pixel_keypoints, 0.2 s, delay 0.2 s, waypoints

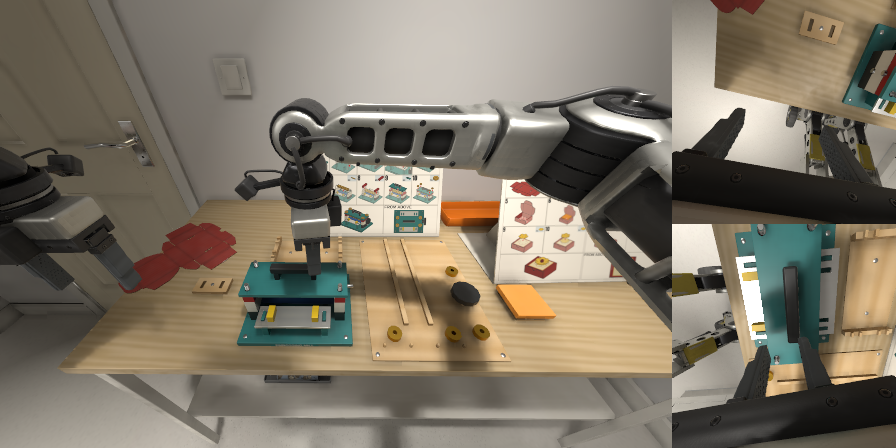R -38 59 384, 0 79 61, -14 -60 78, 34. L -336 77 312, 0 79 61, 100 0 1, 87. Base. Head 0 37. Camera 441, 0 -80 -61

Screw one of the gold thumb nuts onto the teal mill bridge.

R521490470525595478510561472 L186473500 B500500500 E499500
